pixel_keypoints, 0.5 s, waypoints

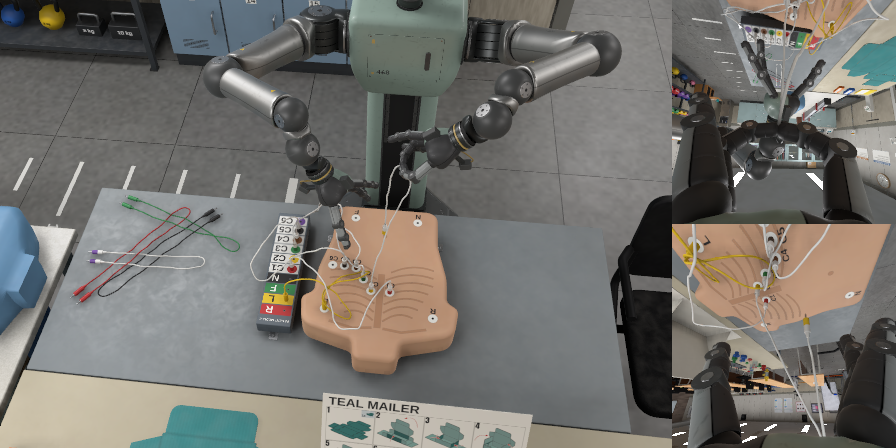R 48 -13 1600, 52 65 55, 35 -75 56, 126, tips 0 -75 146, 23 98 134, 0 73 147, -23 99 132. L 141 -120 1475, -74 37 56, -6 79 -60, 0, tips 0 2 128, 23 -87 142, 0 -13 129, -23 -77 146. Base. Camera 1571, -2 -59 -81

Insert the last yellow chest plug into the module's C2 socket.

R502429521519507525536451516t500514499i500505496m500484499r500503497 L608381500t500489492i500498498m500518489r500500500
